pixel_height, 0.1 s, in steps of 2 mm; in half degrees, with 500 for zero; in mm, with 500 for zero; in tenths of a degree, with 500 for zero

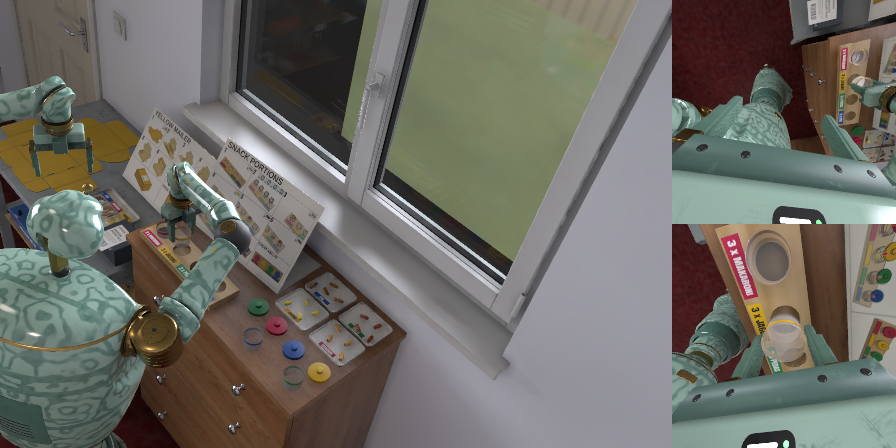R -246 1361 1442, 0 100 -1, 73 1 69, 55. L -516 1073 1322, 0 100 0, 95 0 32, 110. Base. Camera 2404, 10 65 75, 99 -16 0

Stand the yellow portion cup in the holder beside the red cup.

R181234518500500500497 L063168666
